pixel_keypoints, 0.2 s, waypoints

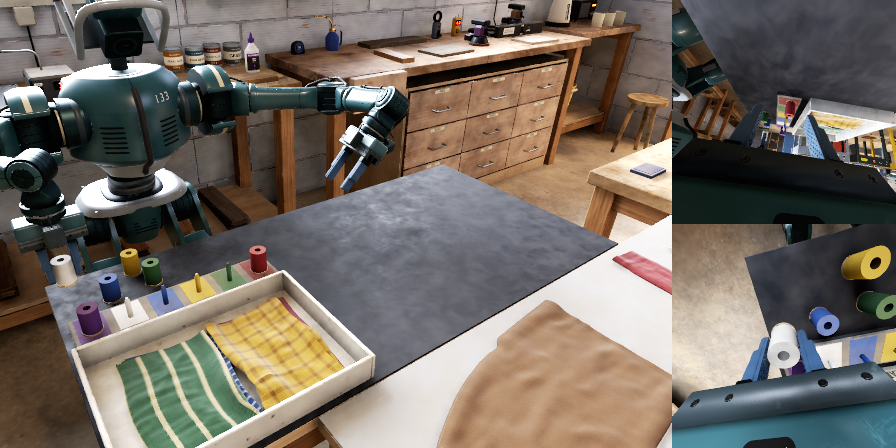R -515 90 943, -2 86 50, 81 -29 52, 36. L 6 -101 1140, -58 81 10, 50 44 -74, 58. Base. Camera 651, 2 -87 -50

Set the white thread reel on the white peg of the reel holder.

R232481470234573472263560470 L532368499511443499493423499 B500500500
